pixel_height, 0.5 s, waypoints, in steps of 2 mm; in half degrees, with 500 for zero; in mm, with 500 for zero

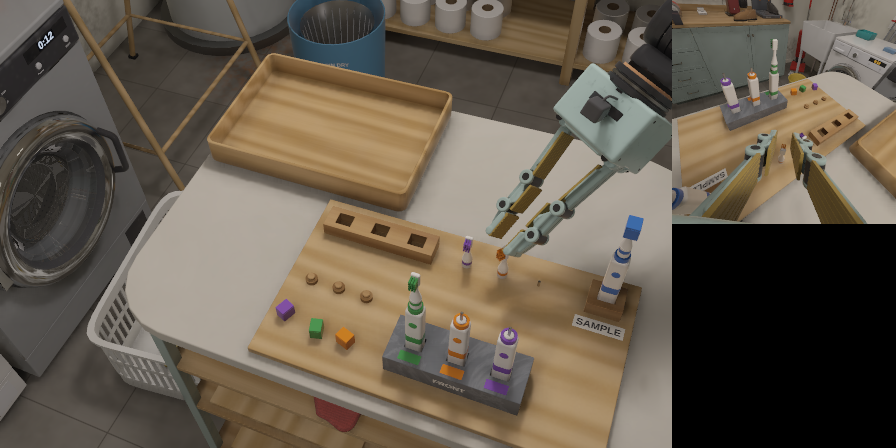R 182 844 646, -62 71 -33, -47 0 88, 28. Camera 1839, -6 78 62, 100 8 0

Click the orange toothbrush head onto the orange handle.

R509241486500504500500
